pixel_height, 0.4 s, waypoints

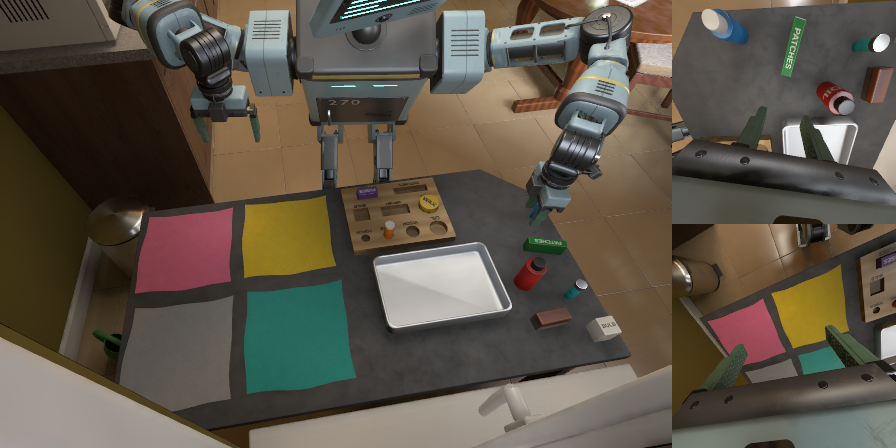R -254 612 693, 0 100 0, 100 0 0, 110. L 472 761 574, 0 100 0, -12 0 -99, 47. Base. Camera 925, -1 81 58, 100 1 0

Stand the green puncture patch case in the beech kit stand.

R230135312 L532212164500500500500 B500549490
